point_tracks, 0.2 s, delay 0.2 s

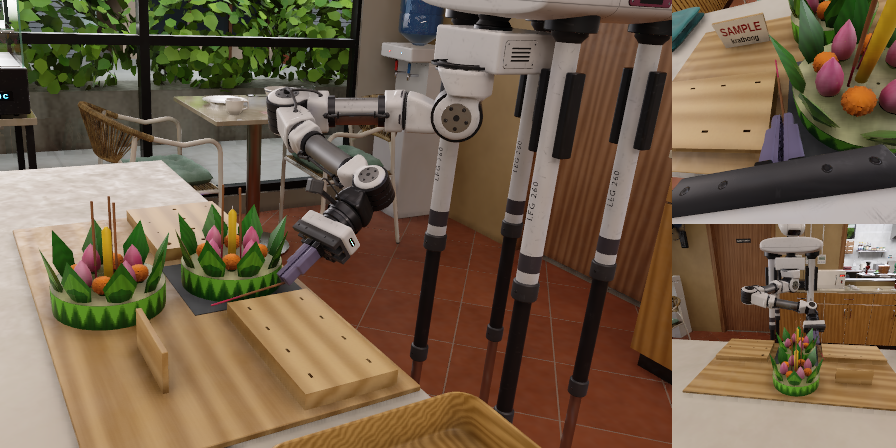R -81 85 1122, -66 67 -33, -65 -29 70, 3. Base. Camera 517, 6 -94 -34
0: (334.3, 225.9, 1.162)
1: (290.7, 276.4, 1.114)
2: (282.6, 271.7, 1.130)
base: (0.000, 0.000, 0.000)

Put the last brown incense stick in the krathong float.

0: (340.8, 180.9, 1.129)
1: (297.4, 233.9, 1.088)
2: (290.1, 230.1, 1.102)
